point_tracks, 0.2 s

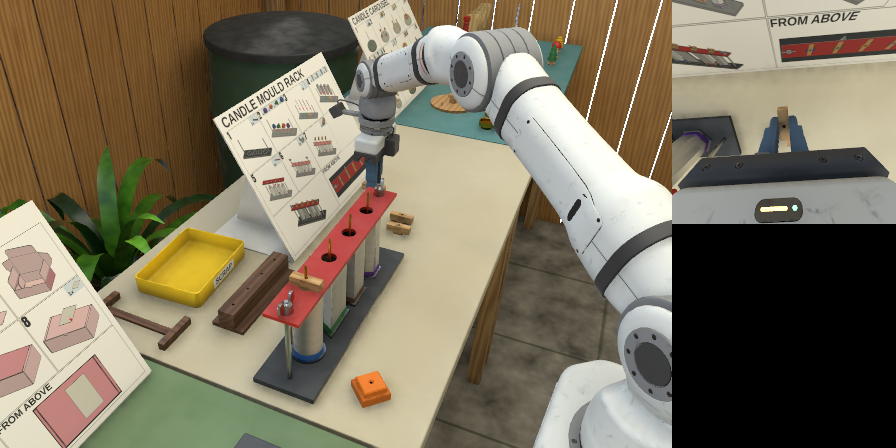R 77 -82 1228, 0 84 54, 41 -49 77, 14. Base. Camera 686, 1 -84 -55
0: (375.0, 129.0, 1.163)
1: (369.7, 186.8, 1.215)
2: (375.6, 179.6, 1.241)
base: (0.000, 0.000, 0.000)

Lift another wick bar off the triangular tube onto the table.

0: (374.6, 149.0, 1.191)
1: (370.5, 203.0, 1.249)
2: (374.0, 198.5, 1.264)
